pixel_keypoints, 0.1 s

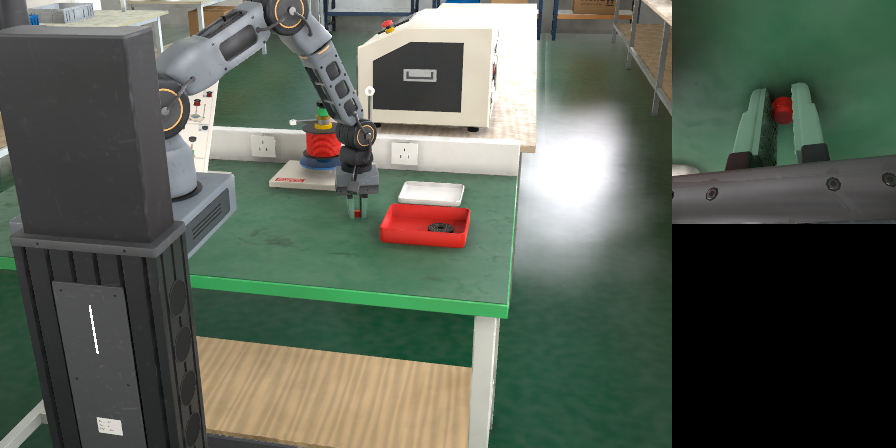R 49 -30 1740, 2 92 39, -100 6 -7, 16. Base. Camera 651, -2 -92 -38

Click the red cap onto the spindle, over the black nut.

R519398497524472497515473498
